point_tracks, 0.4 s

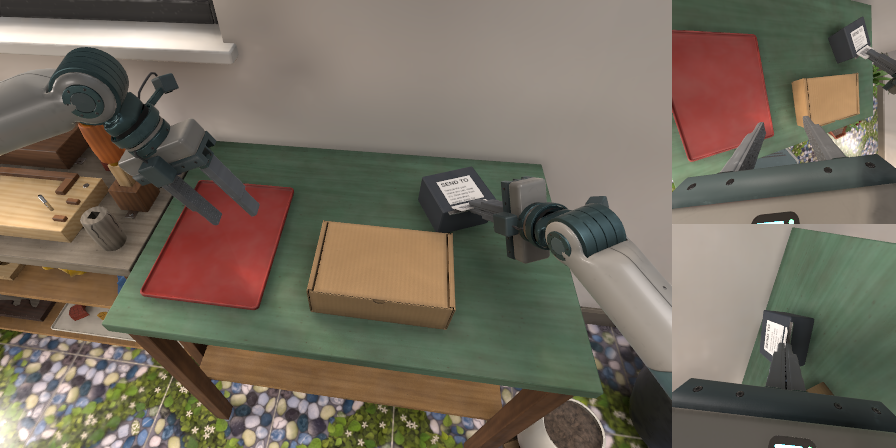R 277 -34 758, -18 -19 96, 18 96 23, 0. L -171 -21 642, 46 55 70, 88 -18 -44, 70. Camera 665, -3 -64 -77
0: (516.0, 216.2, 0.642)
1: (476.6, 200.4, 0.756)
2: (477.6, 210.3, 0.760)
10: (176.9, 162.3, 0.558)
11: (252.6, 204.7, 0.622)
12: (210.8, 215.3, 0.662)

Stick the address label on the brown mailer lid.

0: (525.2, 200.2, 0.609)
1: (482.5, 186.5, 0.723)
2: (483.5, 197.0, 0.727)
10: (177.1, 162.2, 0.559)
11: (252.6, 204.7, 0.622)
12: (210.9, 215.2, 0.662)
